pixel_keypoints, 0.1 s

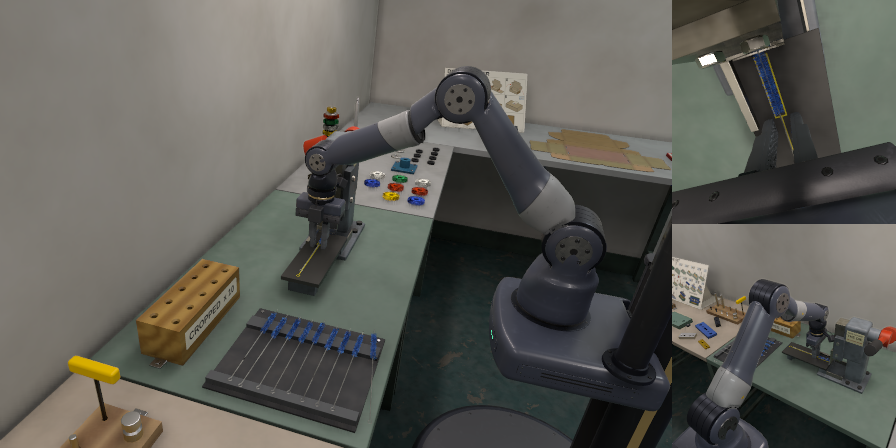R -44 47 1216, -7 89 46, 95 19 -23, 18. Base. Camera 660, 6 -89 -46

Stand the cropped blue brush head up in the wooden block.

R484461500478525499486528502 B500500500
